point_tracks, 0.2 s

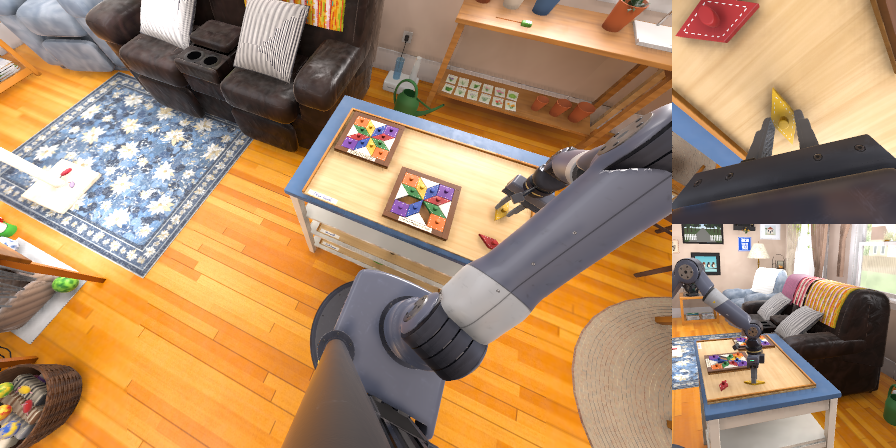R 562 -49 744, 0 41 91, -71 -64 29, 31. Base. Head 25 66. Camera 694, 0 -41 -91
0: (533.1, 188.2, 0.635)
1: (511.3, 213.0, 0.737)
2: (497.0, 203.6, 0.752)
base: (0.000, 0.000, 0.000)
head: (0.435, 1.152)

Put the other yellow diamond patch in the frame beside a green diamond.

0: (533.4, 188.2, 0.635)
1: (507.1, 210.2, 0.741)
2: (501.5, 206.4, 0.747)
head: (0.433, 1.150)
